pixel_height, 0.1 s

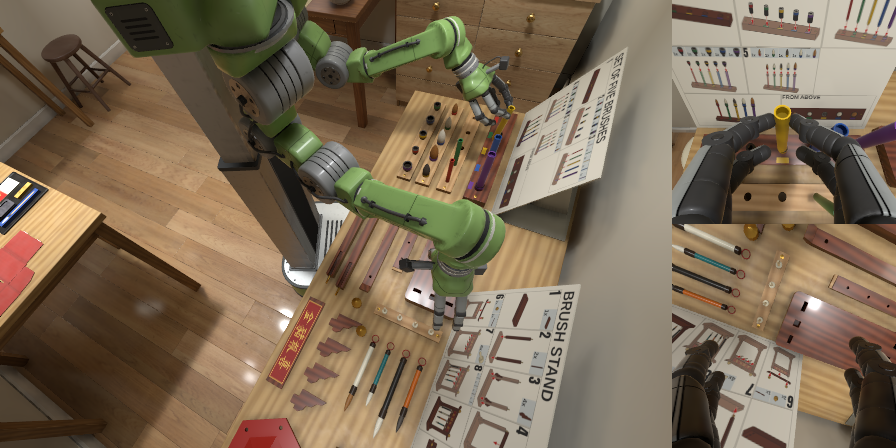R 118 688 211, 0 100 0, 7 0 100, 126, tips 18 -74 147, 18 74 147, -18 74 147, -18 -74 147. L 336 698 683, 62 72 -32, -47 0 -88, 11, tips 18 11 149, 18 -16 149, -18 -21 146, -18 21 147. Base. Camera 866, -13 87 48, 99 15 0

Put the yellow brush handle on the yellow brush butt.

R442288178500500500500i500500500m500500500r500500500 L498117150500499500489t500493497i500513496m500501500r500500500 B500500500
